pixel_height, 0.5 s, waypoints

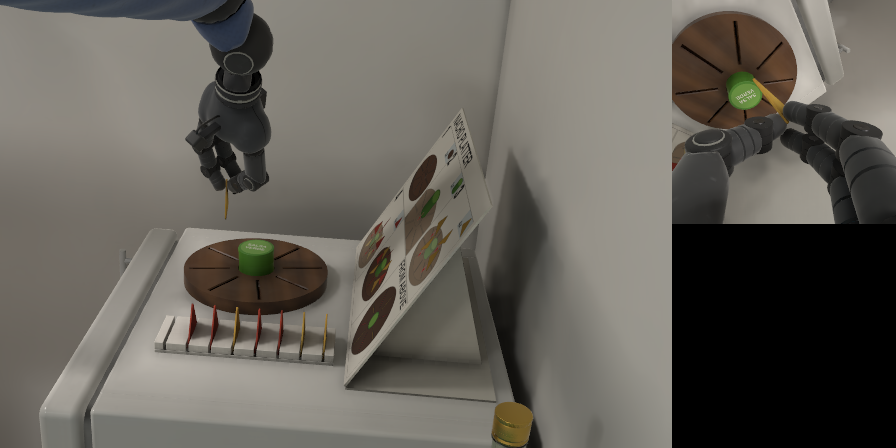R -126 429 1148, -9 85 51, -75 -40 53, 0, tips 0 -9 176, 15 8 178, -15 7 178. Camera 607, 2 39 92, 100 -6 0

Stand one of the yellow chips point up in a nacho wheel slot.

R257191123500494500500t500501500i500499500m500500500
